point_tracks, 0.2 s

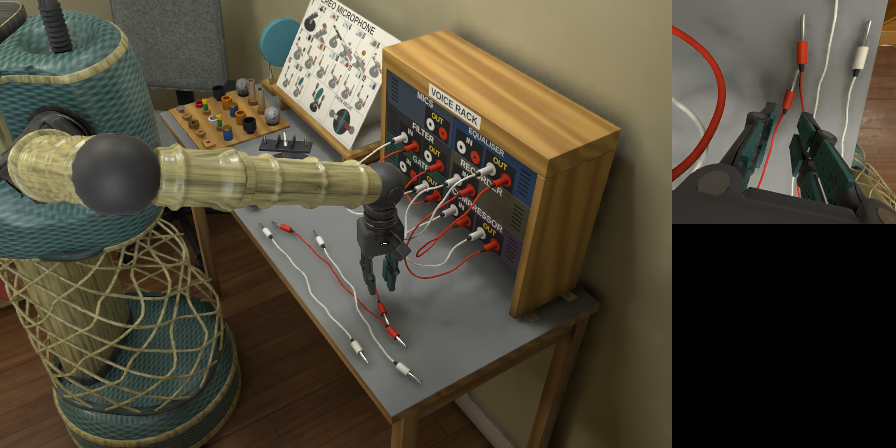R 87 110 1345, 3 78 63, -97 18 -18, 27. Camera 1827, -3 -76 -65
0: (379.2, 231.9, 1.269)
1: (389.5, 275.3, 1.349)
2: (367.0, 279.8, 1.340)

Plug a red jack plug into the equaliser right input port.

0: (378.6, 234.1, 1.274)
1: (389.1, 277.2, 1.354)
2: (366.8, 281.8, 1.345)
